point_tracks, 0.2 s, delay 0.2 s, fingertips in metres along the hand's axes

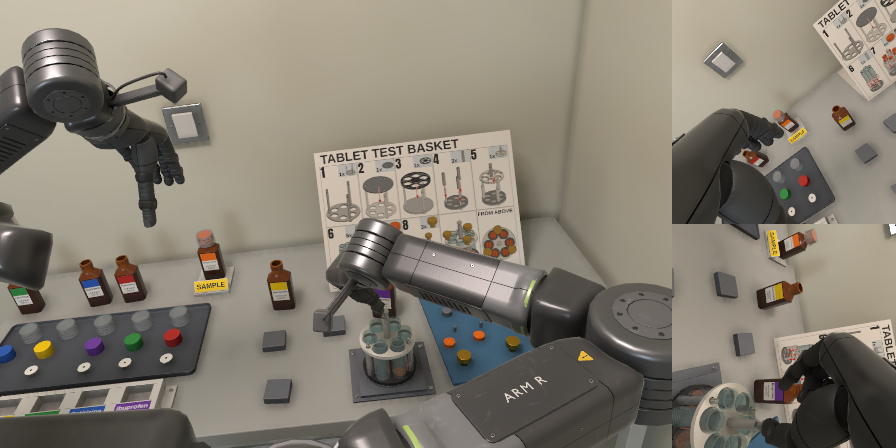R 50 126 866, 42 58 70, -67 -33 67, 18, tips 15 24 125, 15 70 125, 6 43 74, -10 40 66, -22 40 59. L -235 -38 727, 12 85 51, -2 52 -85, 96, tips 15 12 123, 21 -106 124, 4 -106 125, -13 -107 122, -28 -104 102. Base. Camera 721, -11 -85 -51
0: (334.8, 262.2, 0.782)
1: (374.6, 306.2, 0.853)
2: (358.0, 296.2, 0.878)
3 thumb: (0.015, 0.024, 0.125)
4 index: (0.015, 0.070, 0.125)
5 middle: (0.006, 0.043, 0.074)
6 ring: (-0.010, 0.040, 0.066)
7 little: (-0.022, 0.040, 0.059)
10: (134.7, 110.0, 0.666)
11: (148.3, 216.5, 0.677)
12: (173.9, 175.8, 0.777)
13 thumb: (0.015, 0.012, 0.123)
14 index: (0.021, -0.106, 0.124)
15 middle: (0.004, -0.106, 0.125)
16 ring: (-0.013, -0.107, 0.122)
17 little: (-0.028, -0.104, 0.102)
base: (0.000, 0.000, 0.000)

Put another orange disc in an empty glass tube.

0: (393.6, 254.1, 0.784)
1: (427.0, 297.6, 0.859)
2: (407.8, 288.7, 0.883)
5 middle: (0.006, 0.043, 0.073)
10: (135.4, 110.0, 0.666)
11: (149.0, 216.5, 0.678)
12: (174.5, 175.8, 0.777)
